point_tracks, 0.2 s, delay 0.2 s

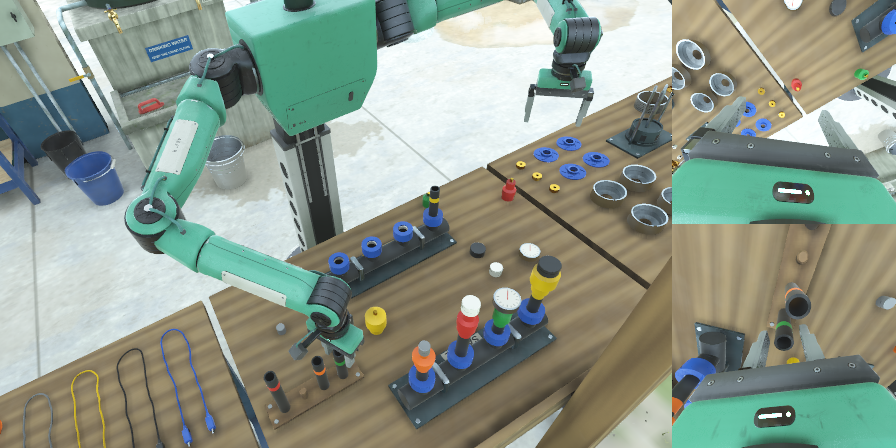R 7 285 949, 10 69 72, -81 -36 46, 45. L 544 -265 1092, 11 69 72, -95 -15 29, 108. Base. Camera 983, -11 -68 -72
0: (332.7, 325.1, 0.863)
1: (350.8, 361.4, 0.934)
2: (326.5, 346.5, 0.964)
10: (564.8, 72.7, 1.006)
11: (524.3, 115.3, 1.110)
12: (580.0, 119.6, 1.074)
base: (0.000, 0.000, 0.000)

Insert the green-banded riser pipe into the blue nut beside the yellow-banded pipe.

0: (332.4, 324.9, 0.863)
1: (345.7, 358.2, 0.940)
2: (331.4, 349.6, 0.958)
